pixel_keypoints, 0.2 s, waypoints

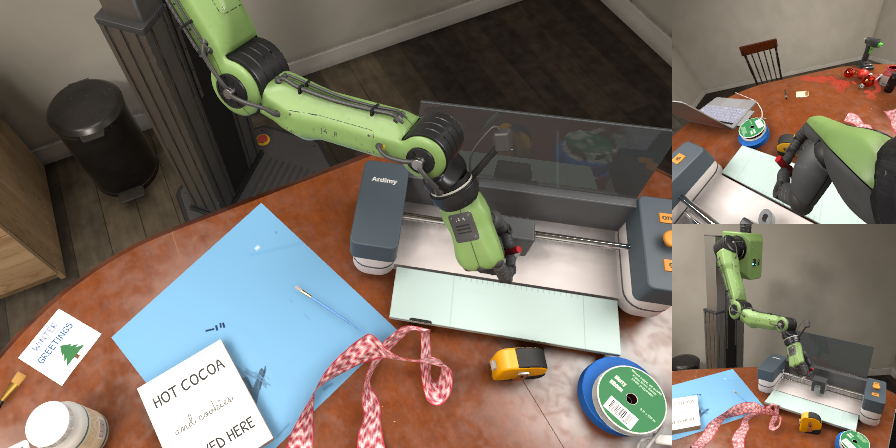R 258 46 773, 65 27 71, -3 95 -32, 0, tips 18 34 106, 19 55 108, 7 44 65, -10 42 58. Camera 1634, -3 -49 -87

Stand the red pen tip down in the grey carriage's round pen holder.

R655487496702506480704521480t501504498i501497499m500500500r500501499
